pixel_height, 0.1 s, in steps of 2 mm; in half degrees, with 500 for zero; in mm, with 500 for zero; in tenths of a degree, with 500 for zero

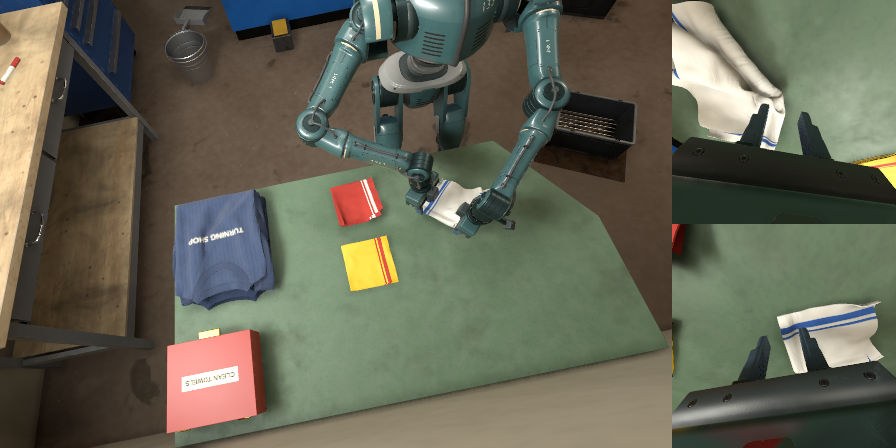R 198 995 470, 19 98 -8, 59 -5 81, 40. L 299 992 398, -12 98 15, -59 6 -81, 40. Base. Camera 1843, -7 92 38, 100 8 0

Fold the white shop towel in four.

R424198440496498504500 L464219441495498503500 B500500500
